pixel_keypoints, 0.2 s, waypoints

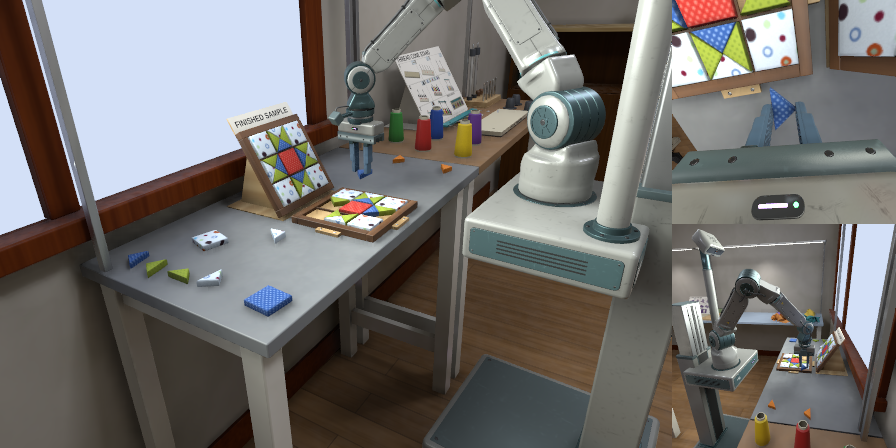R 66 -145 1258, 4 91 42, -78 -23 58, 27. Base. Camera 1300, -4 -91 -41

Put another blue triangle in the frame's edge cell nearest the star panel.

R511355456517428463510426450 B500500500
